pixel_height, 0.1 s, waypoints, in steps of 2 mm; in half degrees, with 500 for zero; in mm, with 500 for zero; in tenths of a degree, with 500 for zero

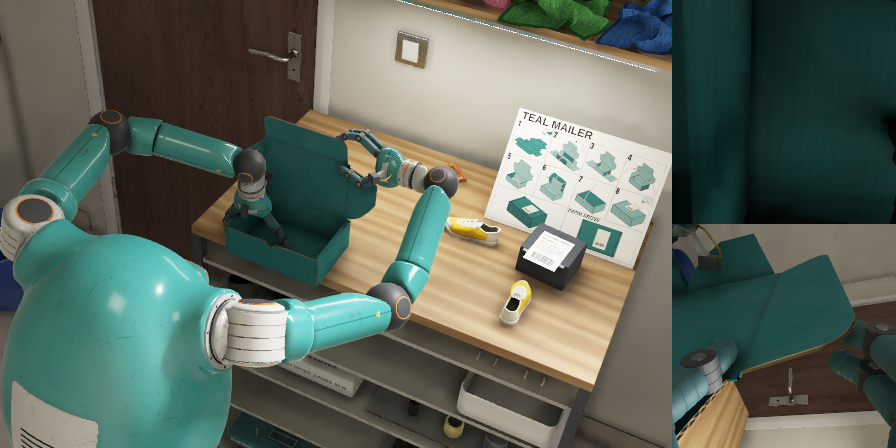R 83 1120 1574, -83 12 54, -1 -98 19, 59, tips 0 -39 145, 12 37 147, -12 37 147. L -111 1359 1584, 4 97 24, 89 7 -44, 126, tips 0 76 145, 12 -74 147, -12 -74 146. Base. Camera 2261, 4 64 77, 100 -6 0

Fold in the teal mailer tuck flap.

R344155569510498493499t500501501i500499500m500500500 L254233446501500505492t500494502i500500500m500501501 B500500500
